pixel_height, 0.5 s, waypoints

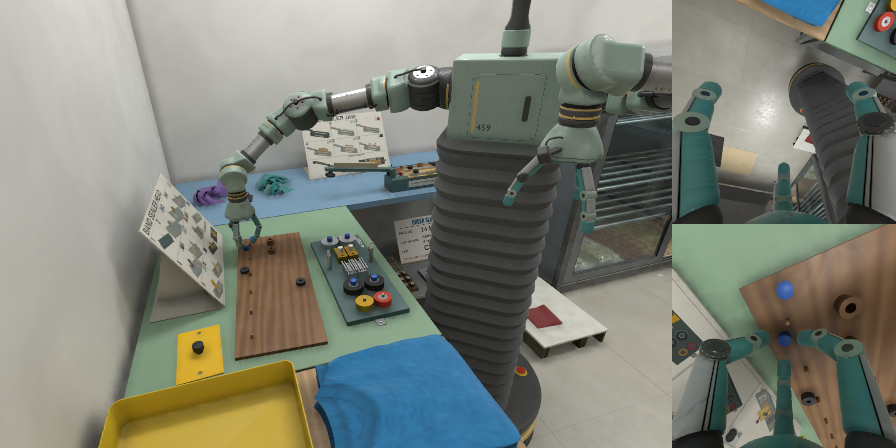R -329 629 1123, 0 100 0, 78 0 -63, 37, tips 0 -27 147, 23 13 146, -23 13 147. L 394 314 652, 0 100 0, -91 0 41, 142, tips 0 82 147, 71 -41 147, -71 -41 147. Base. Camera 674, -2 46 89, 100 4 0

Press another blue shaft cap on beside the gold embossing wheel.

R244240044500499500500t500501500i500500500m500500500 L556205360 B500500500
